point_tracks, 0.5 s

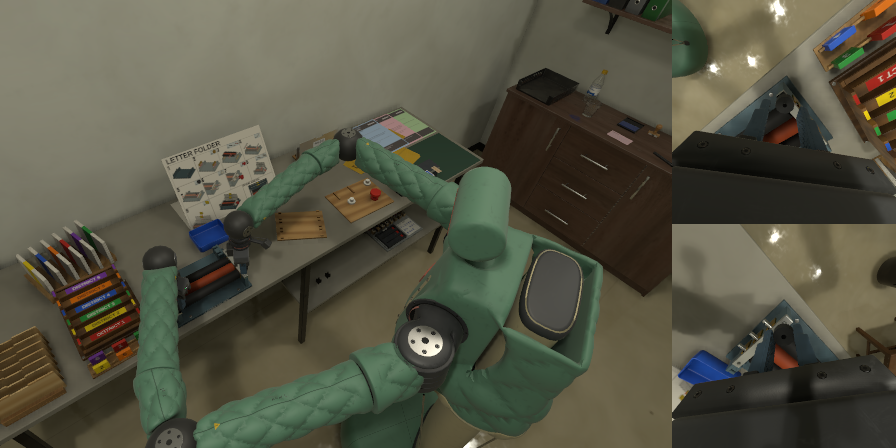R -314 145 1399, -9 68 72, 17 73 -67, 26. L -499 245 1276, -9 69 72, -98 -20 7, 38. Base. Camera 2052, 9 -68 -72
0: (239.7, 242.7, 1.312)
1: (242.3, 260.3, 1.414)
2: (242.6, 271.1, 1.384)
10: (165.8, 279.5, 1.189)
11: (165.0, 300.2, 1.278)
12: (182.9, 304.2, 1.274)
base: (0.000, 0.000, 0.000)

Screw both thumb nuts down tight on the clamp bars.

0: (239.9, 243.9, 1.316)
1: (242.5, 264.4, 1.409)
2: (242.6, 269.1, 1.396)
10: (165.9, 279.4, 1.189)
11: (165.1, 300.1, 1.277)
12: (183.0, 304.1, 1.273)
base: (0.000, 0.000, 0.001)
